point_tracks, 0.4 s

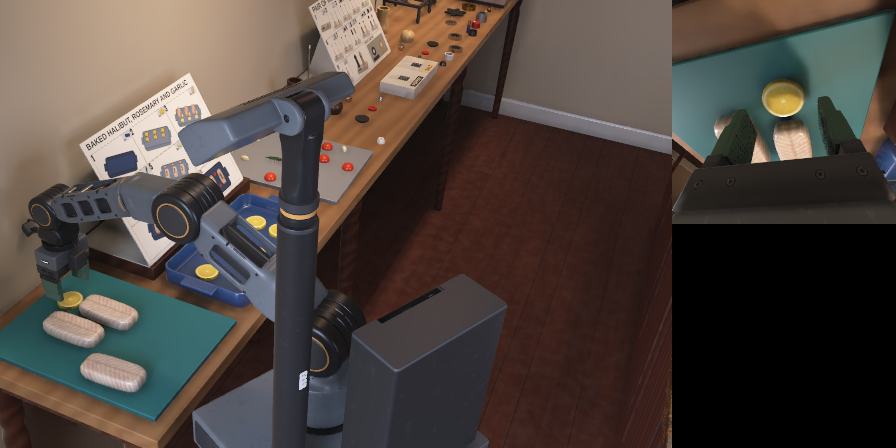R -552 122 1627, -6 83 56, 42 -49 77, 68. Base. Camera 1993, 6 -82 -56
0: (58.4, 234.4, 1.560)
1: (51.8, 294.1, 1.594)
2: (80.7, 270.6, 1.661)
base: (0.000, 0.000, 0.000)

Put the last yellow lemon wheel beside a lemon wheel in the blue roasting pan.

0: (58.6, 234.9, 1.561)
1: (51.6, 294.5, 1.595)
2: (80.5, 271.1, 1.662)
